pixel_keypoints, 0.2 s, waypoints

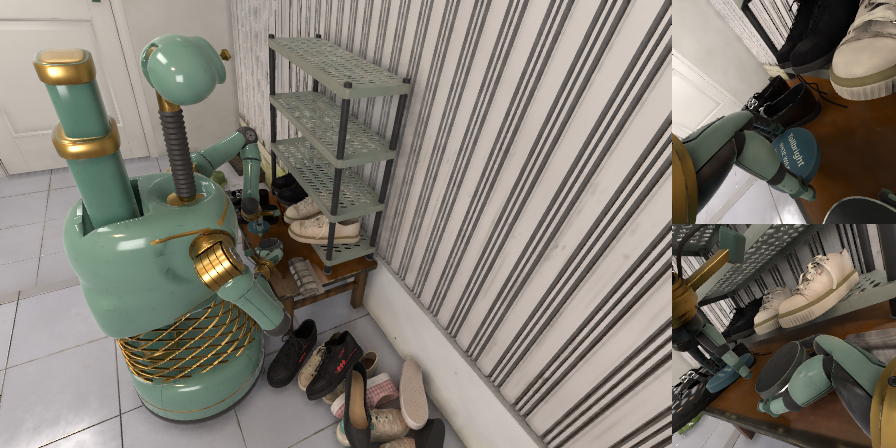R -241 79 1226, -51 -33 79, 86 -25 45, 39, tips 13 6 105, 18 80 105, 4 34 104. L -281 8 1276, 2 73 68, 33 64 -70, 73, tips 12 6 105, 18 -81 107, 3 -80 106. Camera 1150, 9 -78 -62

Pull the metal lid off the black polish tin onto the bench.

R444553500425535503436530497t505537494i498471499m500500500 L415466511423514514420494506t502458499i498532499m501520497
